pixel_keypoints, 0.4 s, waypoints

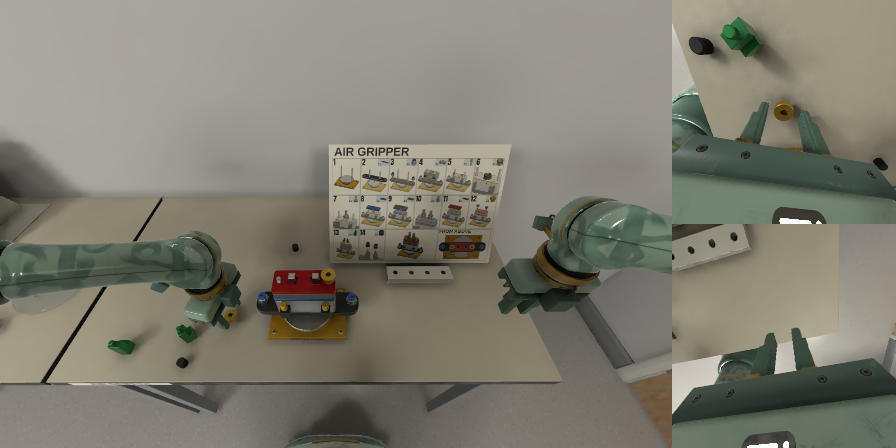R 321 148 474, 0 67 74, 100 -1 0, 23. L -234 194 577, 0 67 75, 21 -73 65, 43. Base. Head 0 48. Camera 593, 0 -67 -74

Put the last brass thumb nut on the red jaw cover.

R717568500 L374591505400612504386653505 B500500500
